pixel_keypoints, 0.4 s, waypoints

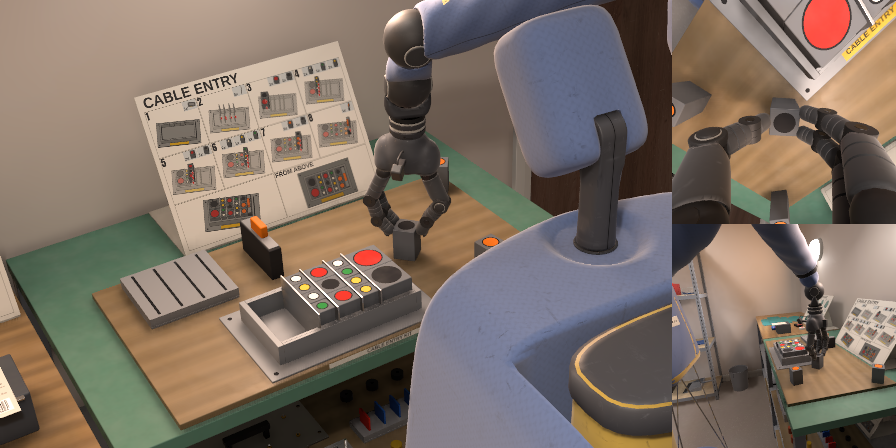R 122 -3 1905, 3 84 54, -94 -15 29, 33, tips 0 -28 176, 15 28 178, -15 28 178. Camera 1972, -7 -85 -53

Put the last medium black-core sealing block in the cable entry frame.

R560373476571469478549465475t500524491i500481494m500481494
